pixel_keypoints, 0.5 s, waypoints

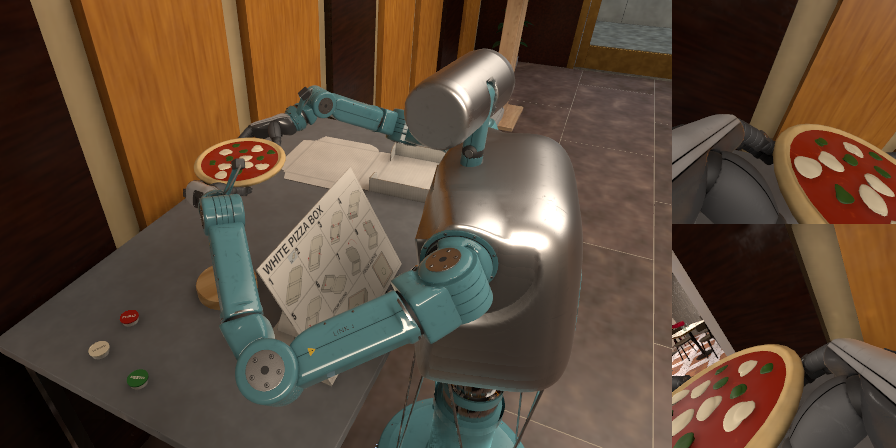R -195 -155 1179, -26 86 -43, -94 -14 30, 96, tips 17 -7 122, 21 107 124, 4 106 126. L -238 -74 1070, 28 -16 95, 96 12 -26, 93, tips 18 7 123, 20 -96 126, 4 -106 125. Base. Camera 885, -2 -81 -59

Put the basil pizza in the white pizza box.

R432341500439404500394396500t501500500i500499500m500500500 L357454500411449501365442499t501500500i501500500m500500500 B486487498
